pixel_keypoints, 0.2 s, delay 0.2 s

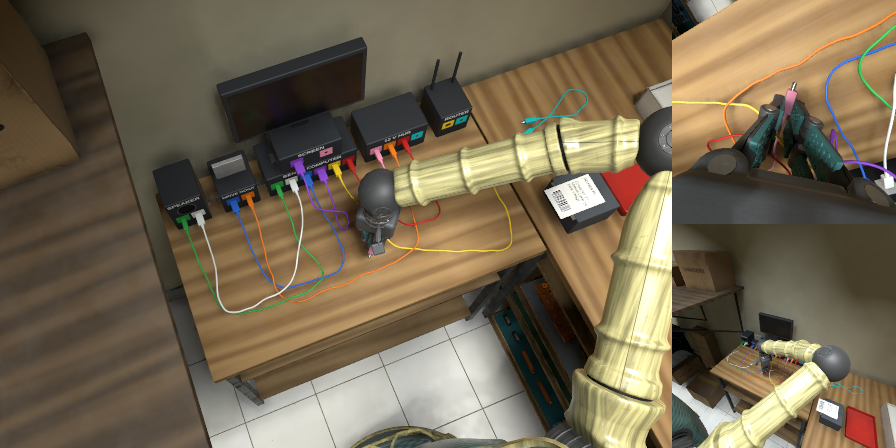R 86 31 1334, 1 39 92, -95 -29 13, 11. Camera 1320, -1 -38 -92

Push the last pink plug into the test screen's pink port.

R528471477529510478524499480
